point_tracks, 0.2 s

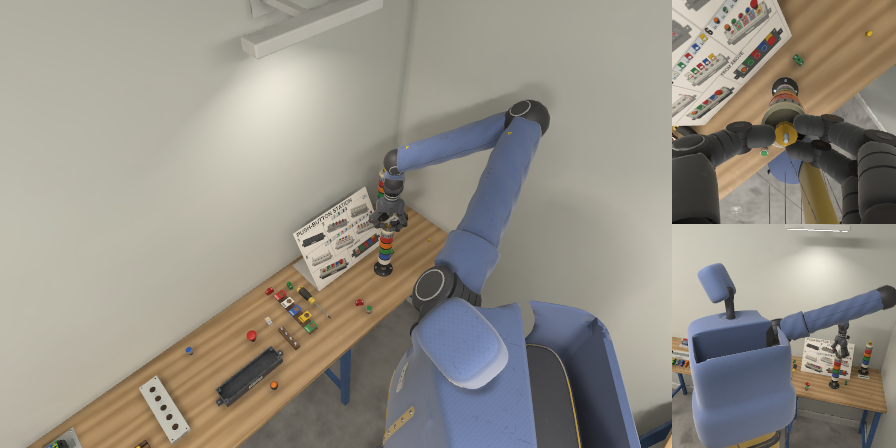R 212 16 1716, 1 66 75, 100 4 -5, 13, tips 0 -20 157, 15 19 158, -15 13 158. Base. Camera 2386, -1 -66 -75
0: (389.3, 206.6, 1.626)
1: (382.7, 226.6, 1.717)
2: (390.7, 227.0, 1.715)
3: (0.000, -0.020, 0.157)
4: (0.015, 0.019, 0.158)
5: (-0.015, 0.013, 0.158)
base: (0.000, 0.000, 0.000)

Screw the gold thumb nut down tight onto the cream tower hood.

0: (389.5, 206.4, 1.627)
1: (384.7, 225.8, 1.721)
2: (389.2, 227.6, 1.714)
3: (0.000, -0.014, 0.155)
4: (0.015, 0.015, 0.157)
5: (-0.015, 0.009, 0.157)
base: (0.000, 0.000, -0.001)
